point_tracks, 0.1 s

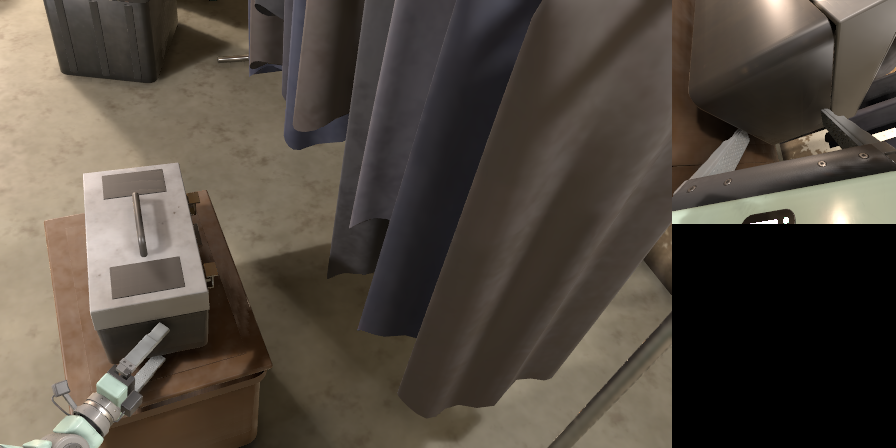R -345 238 1191, 46 -59 67, 27 -62 -73, 110. Base. Camera 1536, 12 -67 -73
0: (114.7, 393.1, 1.111)
1: (155.8, 360.7, 1.239)
2: (159.6, 328.9, 1.144)
base: (0.000, 0.000, 0.000)

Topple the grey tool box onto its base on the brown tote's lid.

0: (114.3, 396.5, 1.095)
1: (156.8, 368.6, 1.225)
2: (159.8, 331.1, 1.137)
